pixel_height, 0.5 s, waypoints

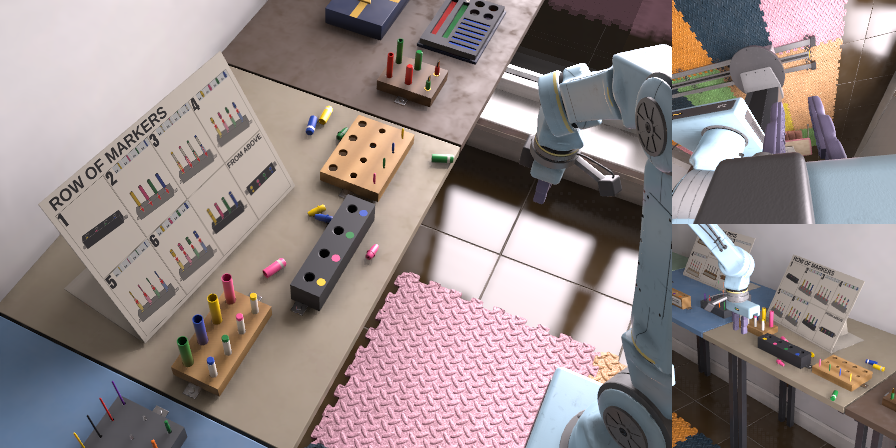R 317 953 802, 0 100 0, 45 0 89, 25. Base. Camera 1207, 0 79 61, 100 0 0

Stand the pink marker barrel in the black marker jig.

R420216222500499500500 B500500500
